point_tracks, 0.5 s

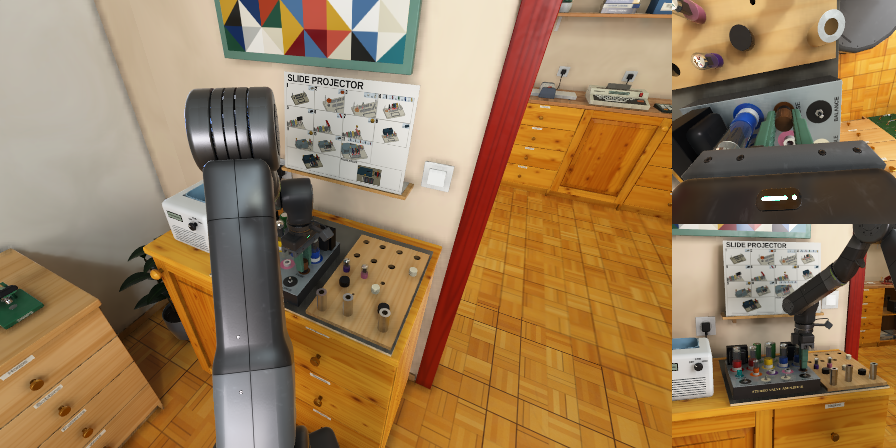R -90 112 884, 0 81 58, -54 49 -69, 23. Base. Camera 689, 0 -81 -58
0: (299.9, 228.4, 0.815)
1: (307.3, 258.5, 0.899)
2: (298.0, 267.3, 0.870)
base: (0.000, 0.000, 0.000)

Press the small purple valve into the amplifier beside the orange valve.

0: (299.8, 224.7, 0.808)
1: (308.3, 254.5, 0.896)
2: (296.7, 265.1, 0.860)
